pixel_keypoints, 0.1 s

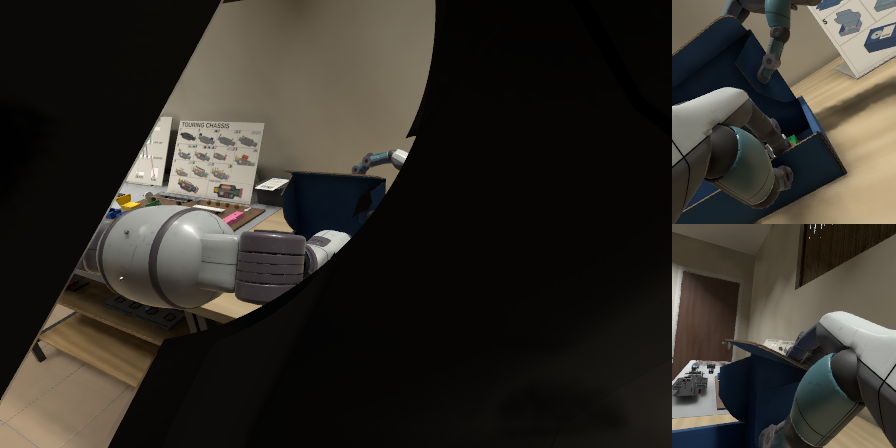R 64 -61 682, -76 47 45, -36 -88 31, 75, tips 22 12 154, 29 107 155, 6 108 155. L 9 116 620, 17 66 73, -28 74 -61, 0, tips 21 -56 149, 32 -72 154, 5 -73 154. Base. Camera 1279, -4 -90 -43

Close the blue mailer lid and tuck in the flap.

R578407496538481492524435498t500509499i500493500m500496500 L494537510502599507505586508t501490497i497513496m501506498 B500500500
